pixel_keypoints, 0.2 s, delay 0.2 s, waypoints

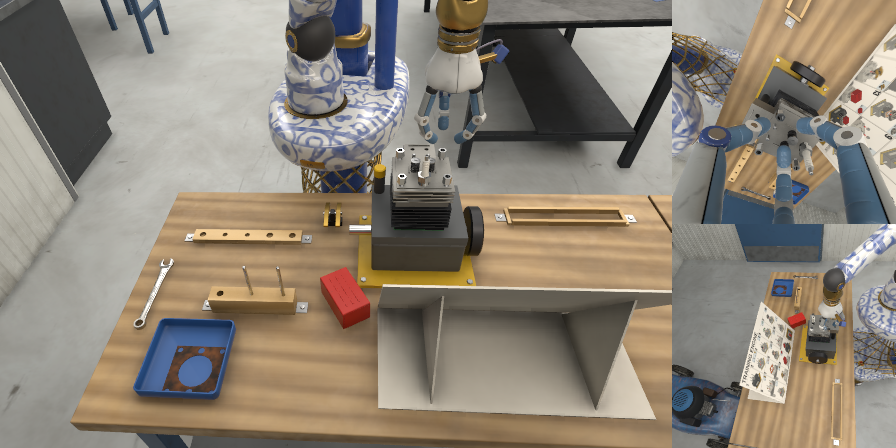R 189 -160 772, 5 71 70, -6 70 -71, 35, tips 0 -26 147, 22 12 147, -22 12 147. Base. Camera 1450, -4 -71 -70

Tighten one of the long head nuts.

R618252472605330501612383447t500471500i526515500m474515500 B500500500
